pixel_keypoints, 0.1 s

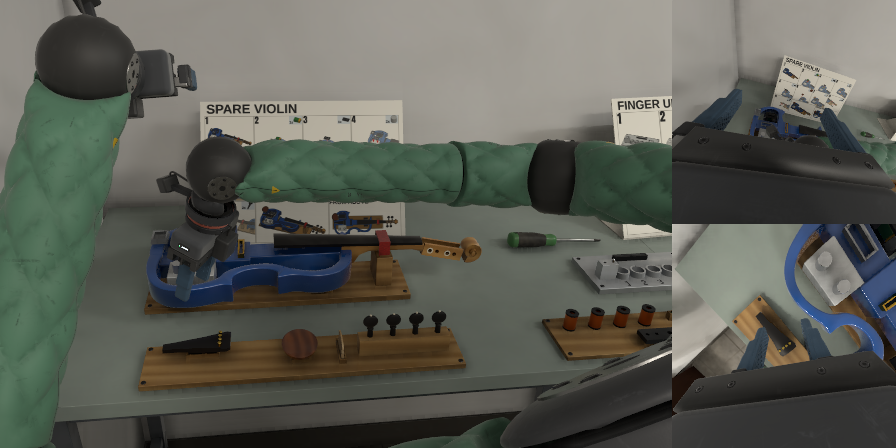R -217 88 943, -30 77 57, 36 -46 81, 46. L -244 -174 779, -7 -13 99, 99 -9 6, 110. Base. Camera 1503, 1 -88 -47

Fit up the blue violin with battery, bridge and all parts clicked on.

R374510497348623488365585492 L280277500359286500255298500 B500500500
